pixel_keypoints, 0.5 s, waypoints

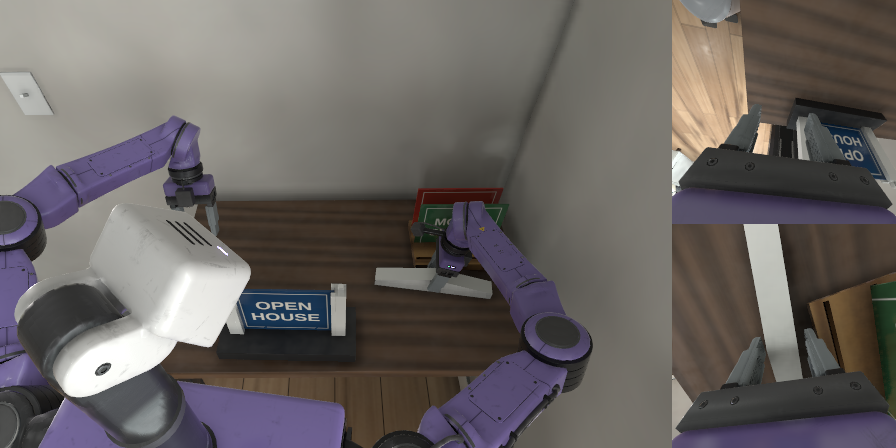R 238 126 1088, -18 64 75, 15 -74 66, 55. L -305 12 1005, 5 88 48, 100 -4 -3, 60. Base. Camera 939, -1 -66 -75

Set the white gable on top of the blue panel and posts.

R613541514594602514594565513 L352433500
